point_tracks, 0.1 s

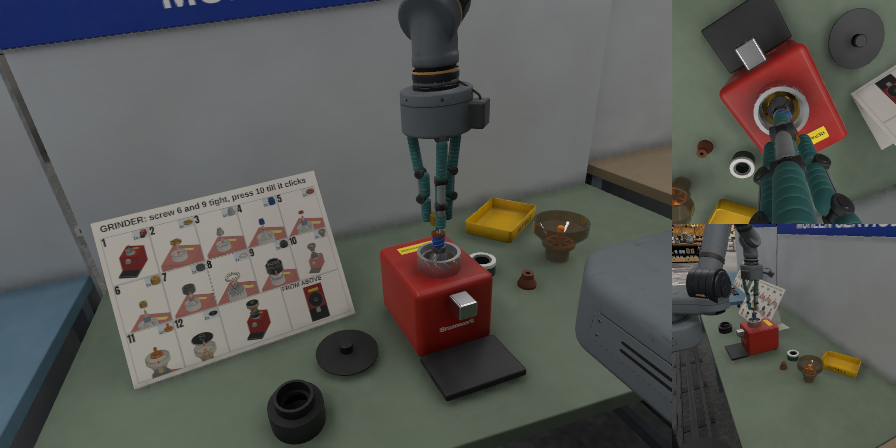R 163 -15 677, 12 89 44, -87 31 -38, 22. Base. Camera 542, -12 -89 -44
0: (435.7, 140.7, 0.624)
1: (447.3, 209.9, 0.685)
2: (426.8, 217.9, 0.669)
base: (0.000, 0.000, 0.000)

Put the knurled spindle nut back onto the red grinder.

0: (435.8, 143.0, 0.626)
1: (445.0, 212.7, 0.685)
2: (429.2, 218.9, 0.672)
